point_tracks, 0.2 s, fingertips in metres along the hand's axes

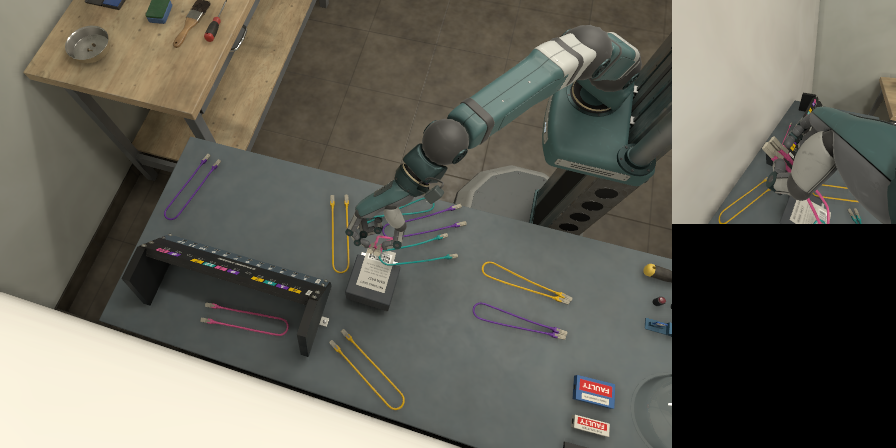R 75 48 872, 3 91 42, -97 -8 25, 11, tips 18 28 107, 18 65 107, 6 45 63. Base. Camera 2090, -5 -38 -93
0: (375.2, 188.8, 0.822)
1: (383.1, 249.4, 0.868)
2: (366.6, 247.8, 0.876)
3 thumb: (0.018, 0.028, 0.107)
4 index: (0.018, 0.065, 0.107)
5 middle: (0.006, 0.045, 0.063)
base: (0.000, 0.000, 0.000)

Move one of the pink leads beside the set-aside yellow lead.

0: (375.4, 188.8, 0.822)
1: (380.3, 249.1, 0.870)
2: (369.8, 248.1, 0.874)
3 thumb: (0.018, 0.033, 0.104)
4 index: (0.019, 0.058, 0.105)
5 middle: (0.006, 0.045, 0.062)
base: (-0.008, 0.000, -0.001)
